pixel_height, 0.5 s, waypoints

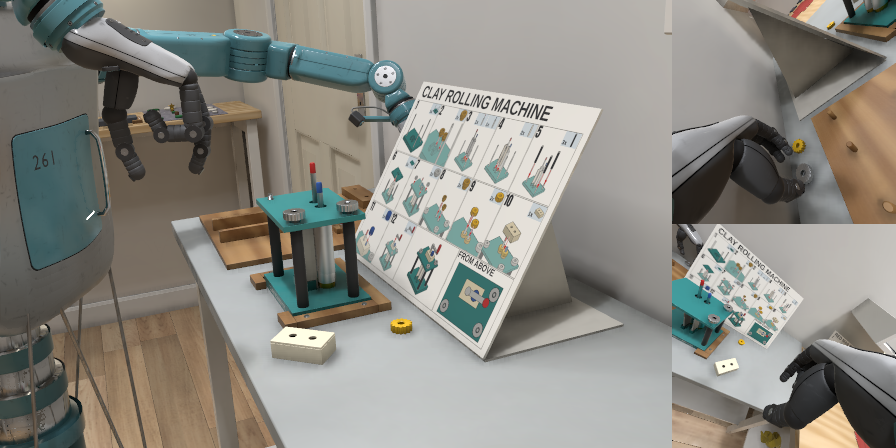R -170 130 661, 0 100 0, 100 0 8, 24, tips 15 19 125, 15 74 125, 6 43 74. L 150 342 1288, 7 100 5, -59 0 81, 37, tips 15 -21 125, 24 -73 126, 7 -73 125. Base. Camera 393, -2 29 96, 100 8 0

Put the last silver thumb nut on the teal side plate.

R165162263500500500501t500500500m500501500 L430207016500499500501t500500500i500500500m500501501
